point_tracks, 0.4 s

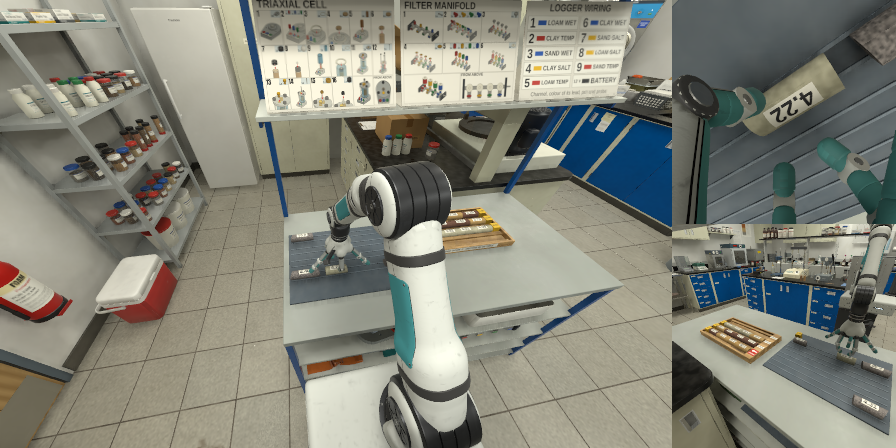R 10 149 903, -1 70 71, -17 -70 69, 53, tips 0 -34 147, 113 -36 129, 20 28 147, -20 28 146, -111 -36 131. Base. Camera 1663, 0 -74 -68
0: (338.1, 240.9, 0.817)
1: (339.2, 267.6, 0.878)
2: (335.9, 252.9, 0.928)
3: (0.000, -0.034, 0.147)
4: (0.113, -0.036, 0.129)
5: (0.020, 0.028, 0.147)
6: (-0.020, 0.028, 0.146)
7: (-0.111, -0.036, 0.131)
base: (0.000, 0.000, 0.000)

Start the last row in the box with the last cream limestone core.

0: (337.9, 246.3, 0.843)
1: (338.9, 271.8, 0.904)
2: (335.9, 257.6, 0.952)
3: (0.000, -0.032, 0.147)
5: (0.019, 0.027, 0.147)
6: (-0.020, 0.027, 0.146)
7: (-0.113, -0.037, 0.129)
